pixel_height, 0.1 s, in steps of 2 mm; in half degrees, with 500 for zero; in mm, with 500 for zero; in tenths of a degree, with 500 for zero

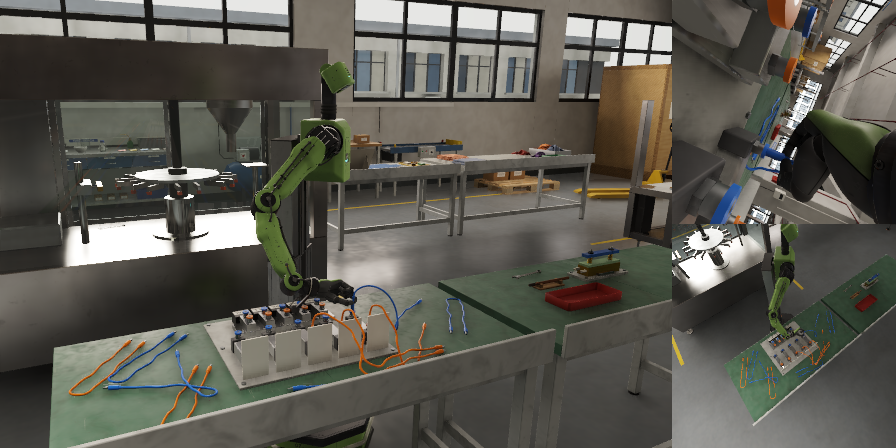R 72 681 1658, 86 29 -43, 45 0 89, 0, tips 15 39 106, 19 55 109, 7 45 63, -10 43 56. Base. Camera 1629, 0 24 97, 100 -1 0

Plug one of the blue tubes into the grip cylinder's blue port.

R353304471500502502501t507527477i507471475m500500500r500500500 B500500500
